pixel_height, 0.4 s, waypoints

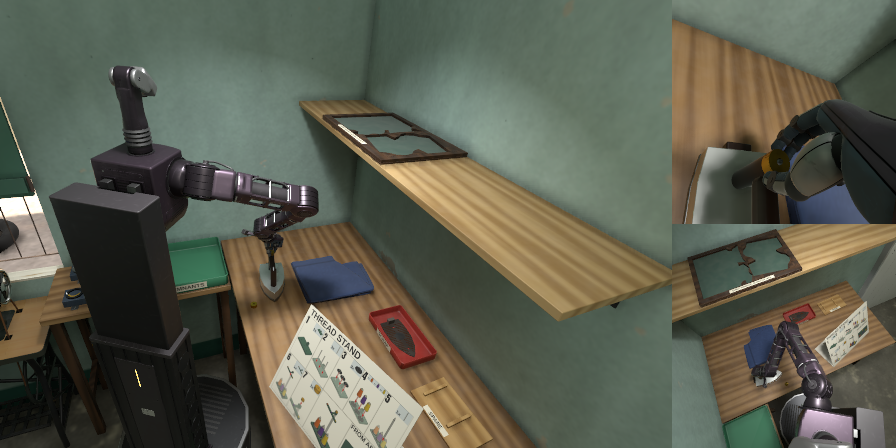R -196 912 1261, -1 100 0, 31 0 95, 18, tips 12 23 104, 20 54 105, 5 54 105, -8 35 47, -18 35 42. Base. Camera 1048, 4 51 86, 100 -8 0

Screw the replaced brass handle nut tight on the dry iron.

R270251136500526499485t502510497i499497499m499495498r500501499l501499501 B500500500
